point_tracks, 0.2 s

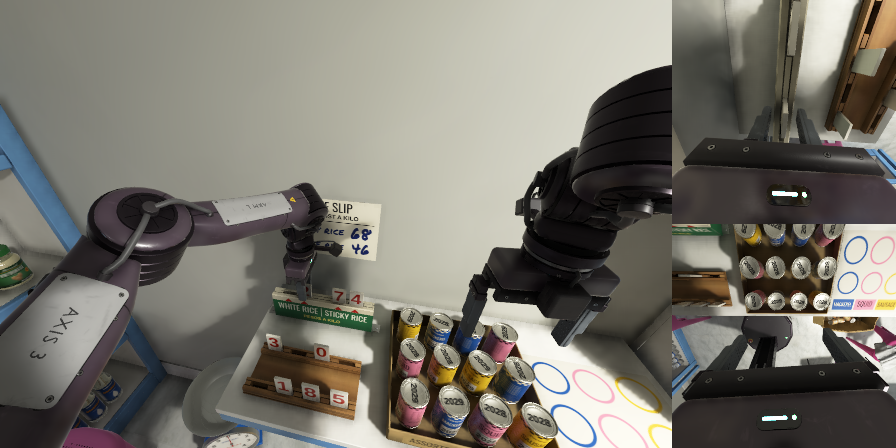R 241 144 349, 0 85 52, 99 6 -10, 110. L -83 178 698, 1 85 52, -21 51 -83, 36. Base. Camera 623, 0 -85 -52
0: (551.7, 260.3, 0.287)
1: (463.0, 324.5, 0.356)
2: (565.0, 334.1, 0.343)
10: (300.5, 253.9, 0.635)
11: (300.8, 296.7, 0.674)
12: (307.2, 281.7, 0.721)
base: (0.000, 0.000, 0.000)

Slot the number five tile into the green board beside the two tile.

0: (551.8, 260.3, 0.287)
1: (463.0, 324.5, 0.356)
2: (565.0, 334.1, 0.343)
10: (300.2, 251.0, 0.630)
11: (300.6, 294.3, 0.670)
12: (307.0, 279.3, 0.717)
